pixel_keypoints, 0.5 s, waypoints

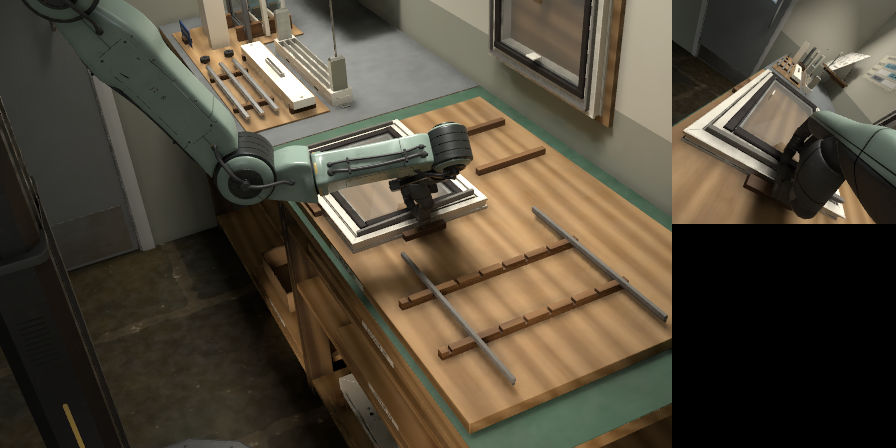R 157 -23 1617, 10 75 65, -30 -60 74, 0, tips 23 43 128, 25 65 131, 8 54 75, -13 52 67. Base. Camera 979, -10 -81 -57

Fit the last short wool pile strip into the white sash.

R577412503580490502577481502t501506497i501494497m500499501r500500500 B500500500
